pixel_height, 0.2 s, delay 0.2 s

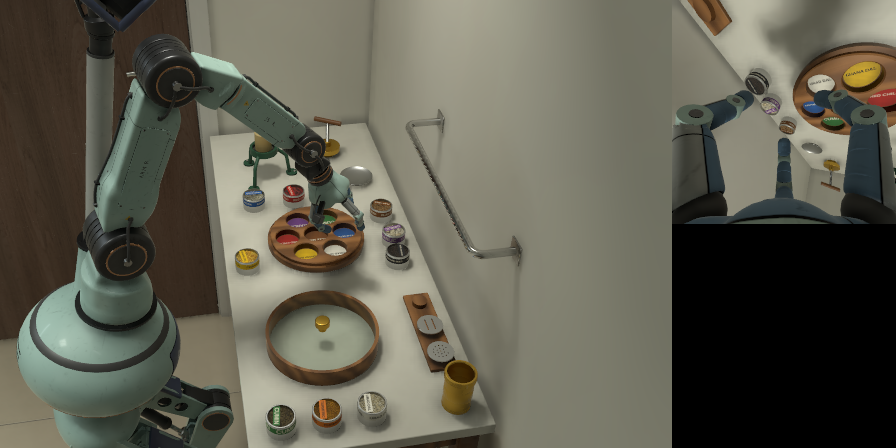R 40 1088 1399, 37 91 19, -69 13 71, 77, tips 0 -47 146, 40 23 147, -40 23 147. Base. Camera 1247, 1 62 78, 100 -2 0

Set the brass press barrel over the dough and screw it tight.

R367244154490500496501t500500500i500500500m500500500 B500500500
